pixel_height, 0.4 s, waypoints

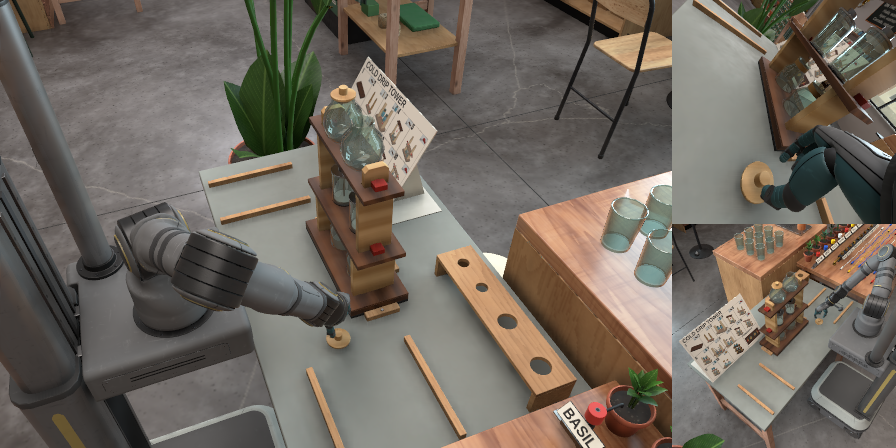R -21 952 738, 0 100 0, 42 1 91, 22, tips 13 16 104, 13 64 105, 5 36 62. Base. Camera 1011, -2 67 74, 100 3 0

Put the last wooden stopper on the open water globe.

R337333027501500500501t500500500m500500500 B500500500
